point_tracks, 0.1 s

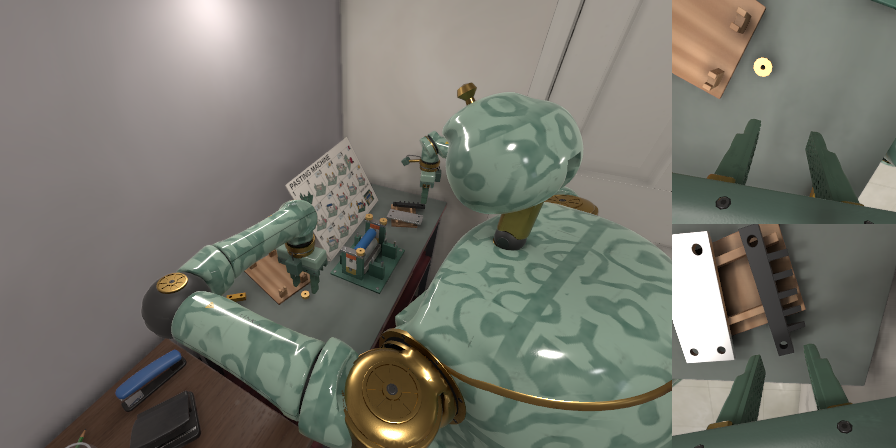R 333 -101 1176, 3 80 60, 25 -59 77, 38. L -77 154 790, 3 80 60, 89 25 -38, 44. Base. Camera 1514, -3 -79 -61
0: (427.7, 167.5, 1.104)
1: (422.8, 200.3, 1.154)
2: (423.3, 192.3, 1.198)
10: (300.0, 248.0, 0.718)
11: (315.6, 287.6, 0.778)
12: (294.1, 279.5, 0.802)
base: (0.000, 0.000, 0.000)

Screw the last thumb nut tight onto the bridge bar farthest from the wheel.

0: (427.5, 170.1, 1.110)
1: (422.8, 202.6, 1.161)
2: (422.7, 194.4, 1.206)
10: (299.6, 247.5, 0.736)
11: (315.9, 283.7, 0.803)
12: (292.4, 280.4, 0.814)
